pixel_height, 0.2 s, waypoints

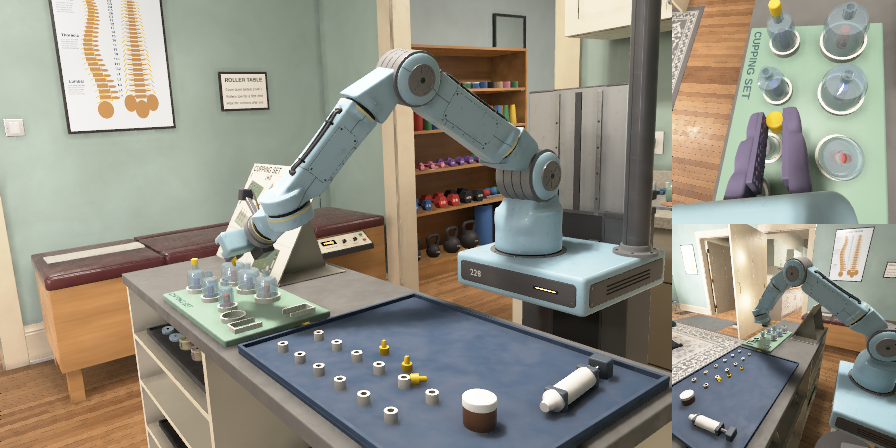R -218 251 1075, -63 56 54, 66 0 75, 14. Base. Camera 373, -1 18 98, 100 6 0

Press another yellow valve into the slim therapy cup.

R213254114518489524486 B500499500
